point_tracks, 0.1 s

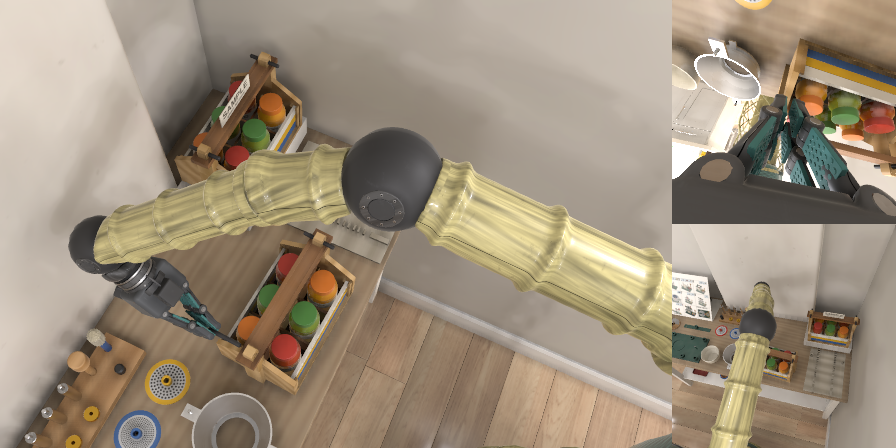R -227 172 1073, 54 61 58, 47 -79 40, 6. Camera 2003, 4 -43 -90
0: (151.5, 285.0, 1.003)
1: (197.1, 330.9, 1.067)
2: (205.7, 317.7, 1.078)

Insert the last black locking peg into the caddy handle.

0: (152.7, 286.6, 1.006)
1: (198.9, 330.8, 1.072)
2: (205.5, 320.8, 1.080)
